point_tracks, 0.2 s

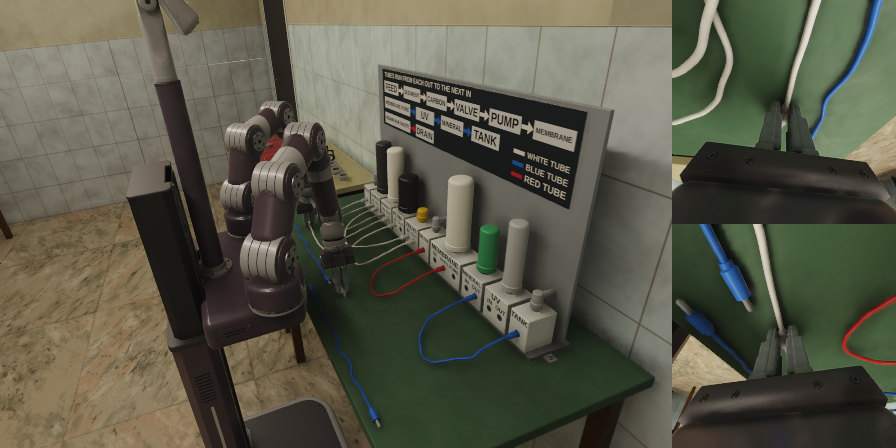R 18 190 1254, 16 97 18, 96 -19 20, 13. L -107 -6 1660, 0 73 68, -96 19 -20, 13. Base. Camera 759, -9 -89 -46
0: (334.7, 248.1, 1.233)
1: (335.9, 287.9, 1.251)
2: (346.4, 285.5, 1.258)
10: (306.6, 198.1, 1.578)
11: (304.0, 222.3, 1.656)
12: (312.1, 220.7, 1.663)
base: (0.000, 0.000, 0.000)

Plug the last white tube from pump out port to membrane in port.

0: (334.1, 237.9, 1.219)
1: (337.8, 277.8, 1.238)
2: (344.2, 276.2, 1.243)
10: (306.3, 190.2, 1.561)
11: (305.5, 214.6, 1.641)
12: (310.5, 213.7, 1.645)
